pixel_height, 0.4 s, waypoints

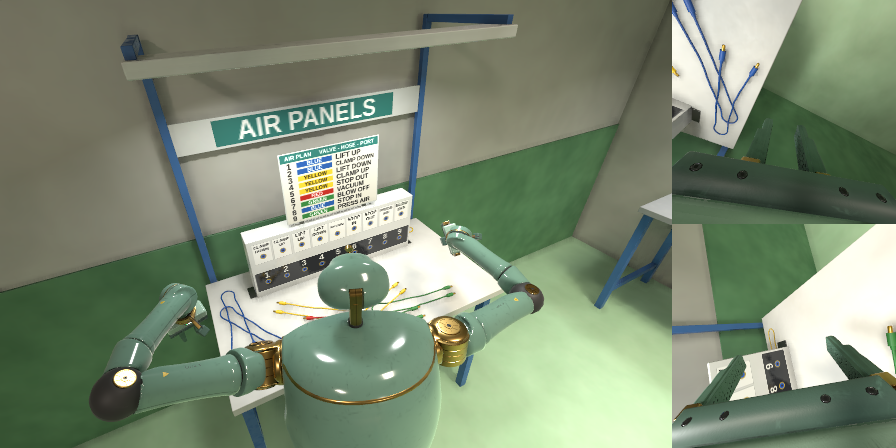R 435 847 1137, 12 59 79, 27 75 -60, 110. L -490 844 684, -20 96 22, -75 0 -66, 31. Base. Camera 1079, -2 55 83, 100 4 0

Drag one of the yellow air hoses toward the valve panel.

R455248196476562554500 L189333235
